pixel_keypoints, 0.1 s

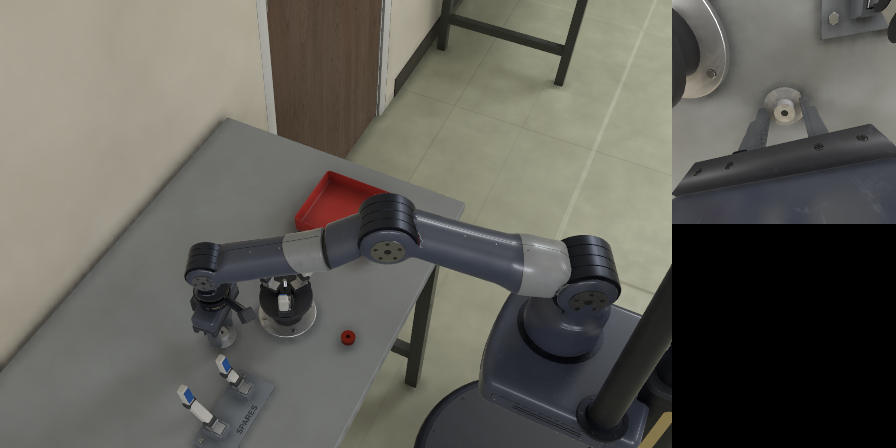R -230 217 1505, 0 64 77, -32 73 -60, 43. Camera 1315, 0 -64 -77

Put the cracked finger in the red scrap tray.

R378610500393639502378681499
